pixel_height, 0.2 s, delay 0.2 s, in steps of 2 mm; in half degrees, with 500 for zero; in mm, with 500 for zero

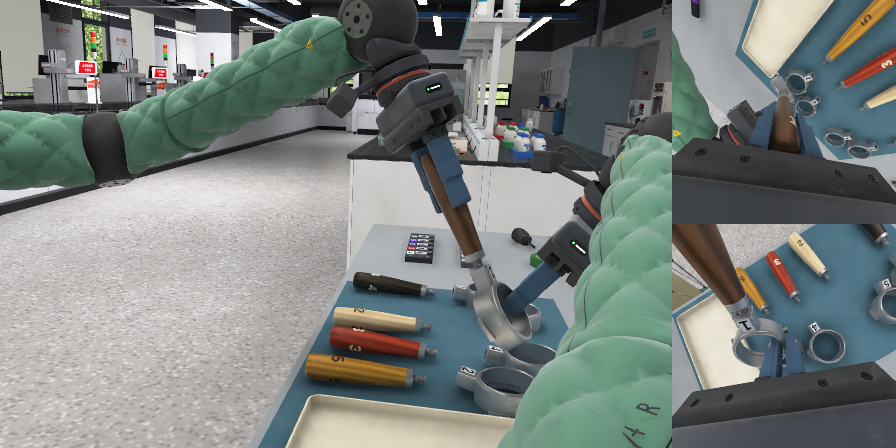R 205 221 602, -51 81 31, 51 -1 86, 7. L 127 109 615, 40 88 -26, -24 37 90, 29. Camera 1218, 1 22 97, 100 -3 0

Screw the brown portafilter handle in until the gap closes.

R515301498500500500494 L449198554543594472490
